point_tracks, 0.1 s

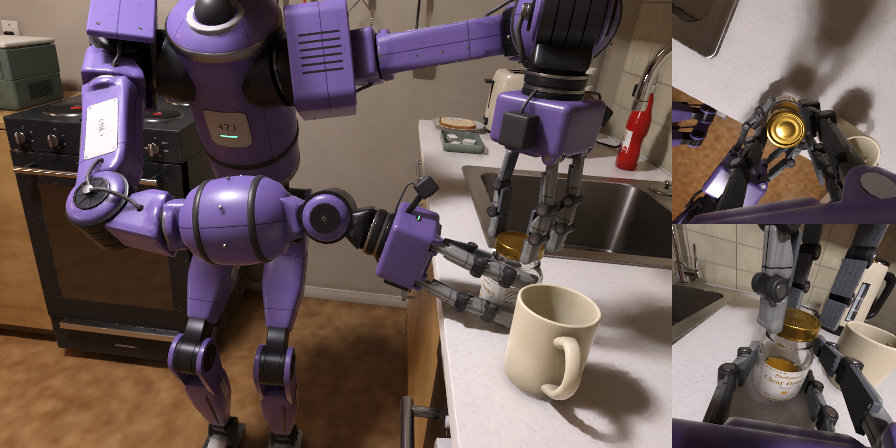R 222 74 633, 93 35 -11, -25 39 -89, 67. L 228 8 605, -5 91 42, 60 36 -72, 52. Camera 366, 5 -91 -42
0: (418.5, 247.3, 0.646)
1: (504.8, 264.2, 0.671)
2: (509.1, 297.9, 0.594)
10: (541.7, 134.2, 0.555)
11: (546.4, 241.1, 0.579)
12: (495.5, 219.3, 0.631)

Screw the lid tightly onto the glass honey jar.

0: (418.4, 247.4, 0.645)
1: (505.0, 266.3, 0.666)
2: (508.6, 295.4, 0.599)
10: (541.1, 136.7, 0.556)
11: (541.8, 241.6, 0.584)
12: (498.5, 222.9, 0.628)
